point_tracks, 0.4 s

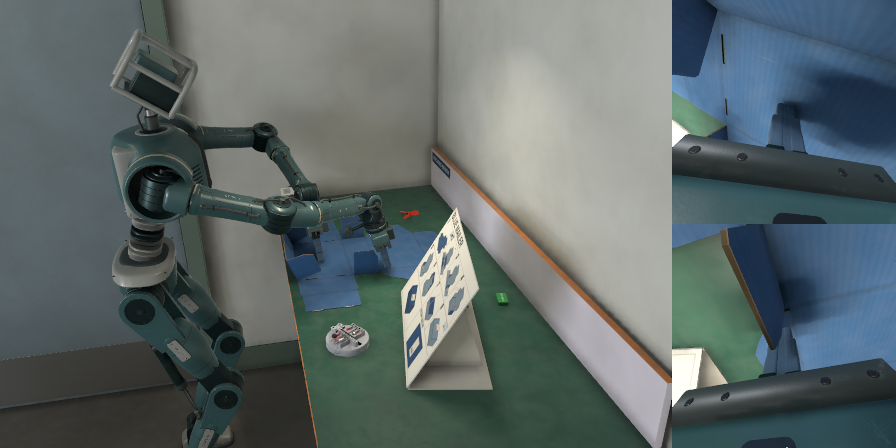R 155 118 1895, 28 86 42, -14 -40 91, 0. L -50 107 1985, 22 98 2, -10 0 99, 0. Base. Camera 944, -6 -91 -42
0: (375.6, 227.9, 1.845)
1: (386.4, 263.1, 1.886)
2: (385.0, 260.1, 1.904)
10: (311.2, 219.9, 1.982)
11: (319.1, 256.4, 1.995)
12: (319.6, 256.7, 1.975)
base: (0.000, 0.000, 0.000)

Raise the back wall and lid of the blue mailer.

0: (375.6, 227.9, 1.846)
1: (386.7, 263.0, 1.887)
2: (385.3, 260.0, 1.906)
10: (311.2, 222.7, 1.985)
11: (319.1, 259.2, 1.997)
12: (319.6, 259.5, 1.976)
